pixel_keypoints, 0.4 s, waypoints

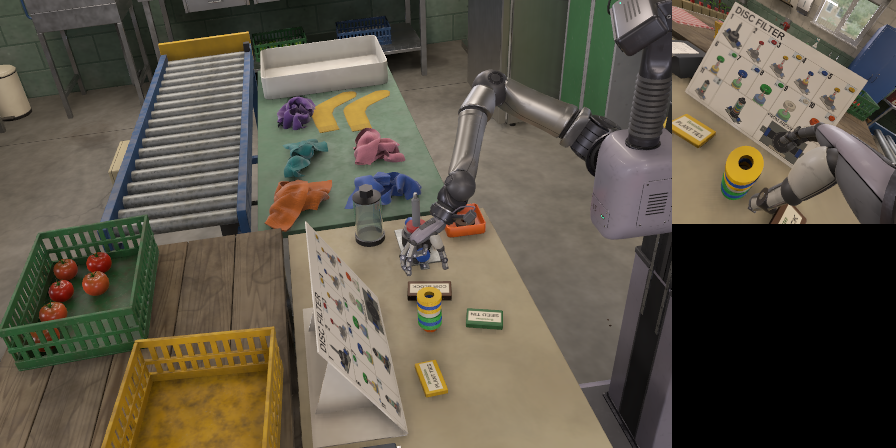R 208 100 1491, 13 97 22, -99 14 -2, 73, tips 13 -3 105, 20 82 106, 5 82 105, -8 34 55. Base. Camera 1093, -10 -82 -56

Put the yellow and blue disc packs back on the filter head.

R586508483610580483572588483t500500500i500499500m500500500r500500500 B501499500
